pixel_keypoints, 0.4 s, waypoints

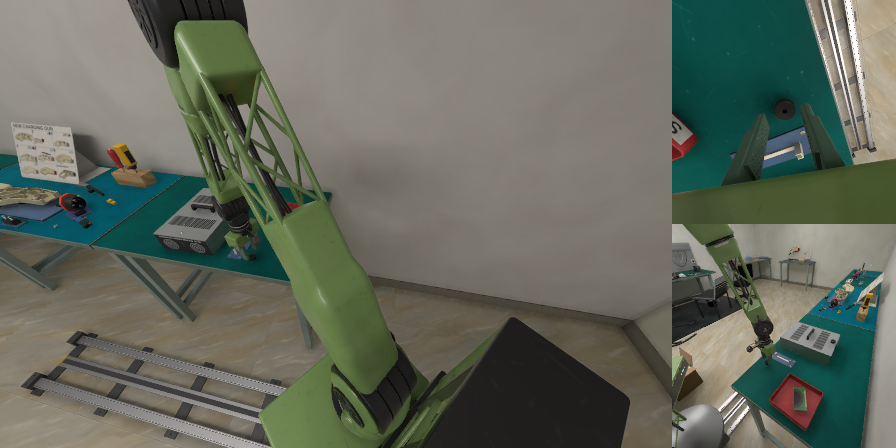R -323 114 859, 0 74 68, -39 62 -68, 42. Camera 693, 0 -74 -67

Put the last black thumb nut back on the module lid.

R406511504420537504410554504
